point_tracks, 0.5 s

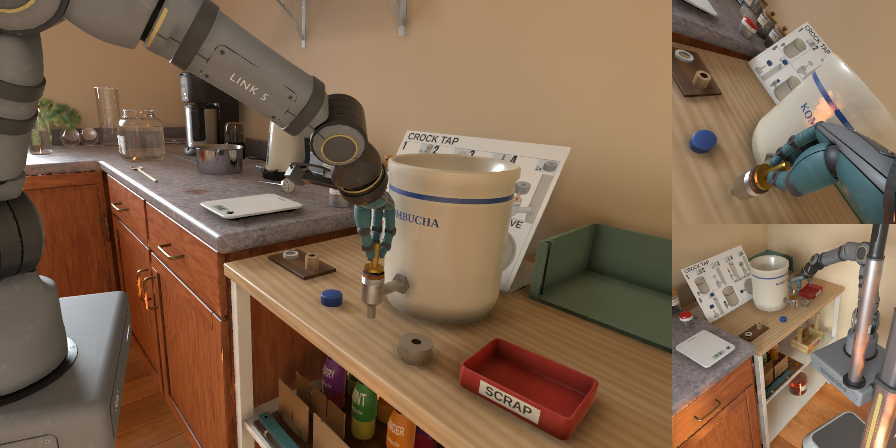R 57 40 637, 1 94 33, 60 -27 76, 4, tips 13 31 104, 20 47 105, 5 48 105. Base. Camera 1203, 3 -96 -28
0: (375.3, 170.4, 0.597)
1: (368.9, 252.5, 0.627)
2: (377.6, 247.3, 0.646)
3: (0.013, 0.031, 0.104)
4: (0.020, 0.047, 0.105)
5: (0.005, 0.048, 0.105)
base: (0.000, 0.000, 0.000)

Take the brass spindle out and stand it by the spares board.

0: (357.0, 142.4, 0.638)
1: (352.7, 220.4, 0.669)
2: (359.8, 217.1, 0.684)
3: (0.013, 0.040, 0.101)
4: (0.019, 0.042, 0.103)
5: (0.005, 0.043, 0.103)
